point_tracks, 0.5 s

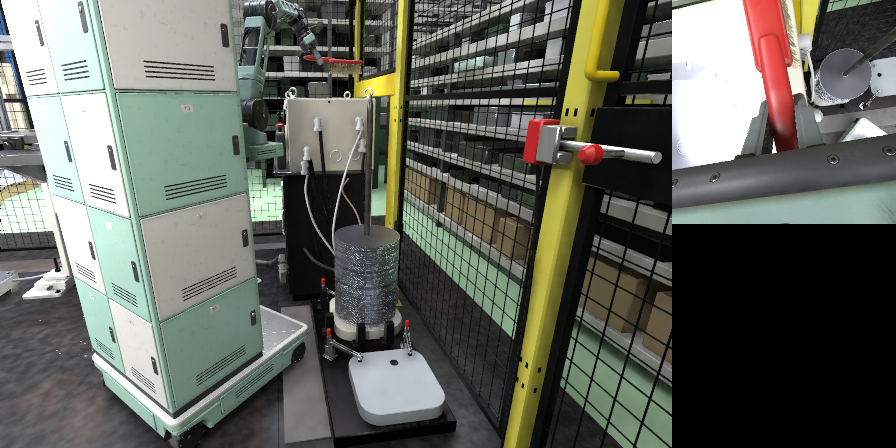R -73 -761 1723, 52 78 36, 21 30 -93, 22. Camera 1076, 0 -95 -31
0: (305.4, 36.7, 1.680)
1: (318.6, 61.7, 1.743)
2: (320.1, 60.6, 1.704)

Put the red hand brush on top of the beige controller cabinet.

0: (301.0, 38.1, 1.721)
1: (314.2, 62.2, 1.780)
2: (315.2, 61.7, 1.761)
